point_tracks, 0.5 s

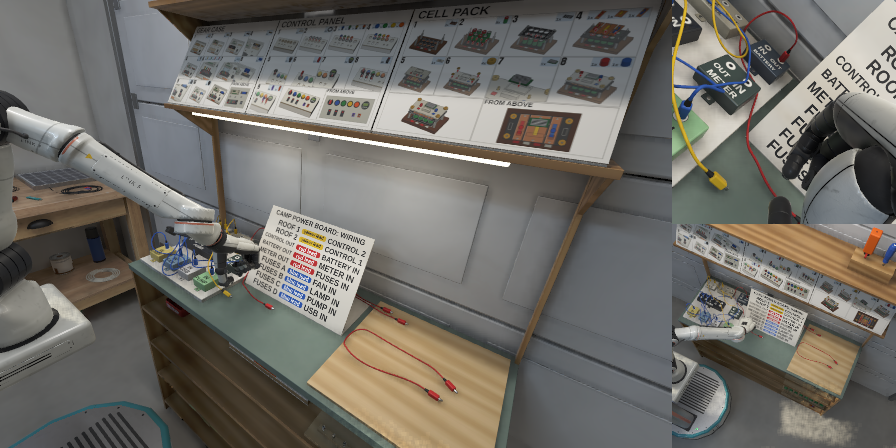R -317 179 959, -2 92 39, 40 -35 85, 9, tips 24 45 155, 25 89 156, 9 61 105, -14 57 94, -30 55 85. Base. Camera 662, 6 -91 -40
0: (231.1, 245.5, 0.913)
1: (232.4, 281.5, 0.947)
2: (238.6, 276.8, 0.972)
3: (0.024, 0.045, 0.155)
4: (0.025, 0.089, 0.156)
5: (0.009, 0.061, 0.105)
6: (-0.014, 0.057, 0.094)
7: (-0.030, 0.055, 0.085)
base: (0.000, 0.000, 0.000)

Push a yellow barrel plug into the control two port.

0: (227.1, 247.2, 0.919)
1: (230.6, 282.6, 0.956)
2: (236.8, 277.7, 0.980)
3: (0.025, 0.044, 0.155)
4: (0.025, 0.088, 0.156)
